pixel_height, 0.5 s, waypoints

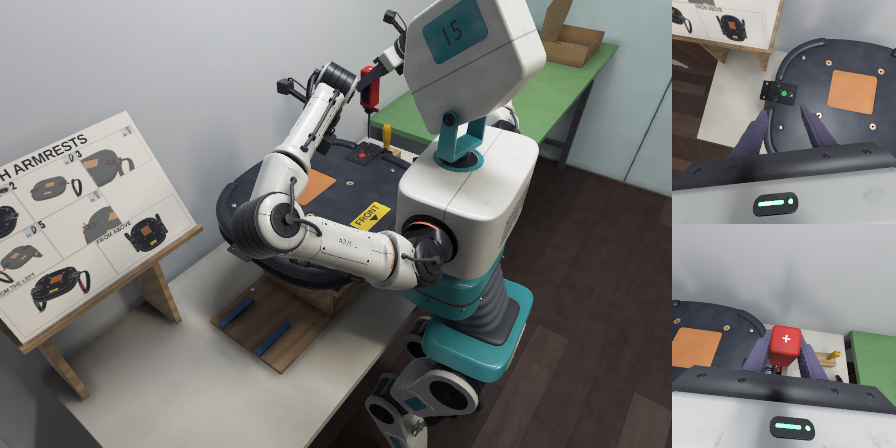R 65 569 1245, -56 71 44, 61 0 79, 42. L -121 584 804, -43 89 14, 31 0 95, 61. Base. Camera 1057, -2 66 75, 100 3 0

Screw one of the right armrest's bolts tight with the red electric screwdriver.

R364084482500500500490 L286181474 B500500500
